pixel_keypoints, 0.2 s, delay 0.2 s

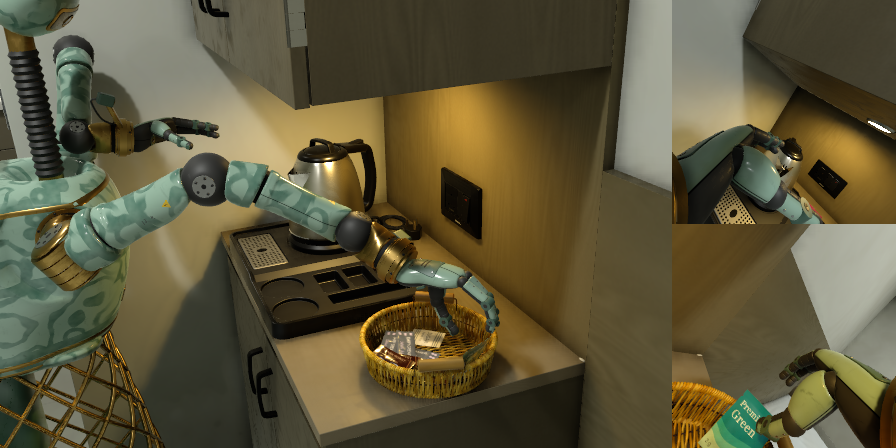R 181 134 918, 48 87 14, 65 -24 -72, 52, tips 13 7 105, 17 72 105, 3 72 105. L -233 -150 1187, 95 24 -19, -27 38 -88, 81, tips 13 10 103, 18 -89 104, 3 -89 105. Camera 582, -6 -92 -38

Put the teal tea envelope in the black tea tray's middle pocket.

R592561517616678511650671520t500506500i500492500m500493500 L303347500351382500377358500
